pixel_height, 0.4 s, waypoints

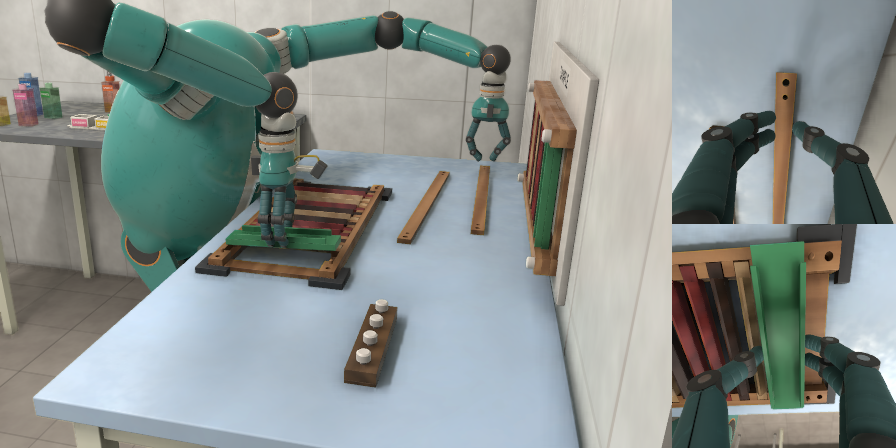R -89 402 1025, 3 100 0, -24 1 -97, 39, tips 0 -28 145, 12 28 146, -12 28 147. L 386 404 1583, 0 100 -1, 97 0 -24, 18, tips 0 18 146, 12 -17 147, -12 -17 147. Base. Camera 458, 0 35 94, 100 -1 0

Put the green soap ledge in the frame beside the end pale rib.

R281233052500500500486t500514496i500489497m500491498 L485155050500500500499t500500499i500501499m500500500 B500500500
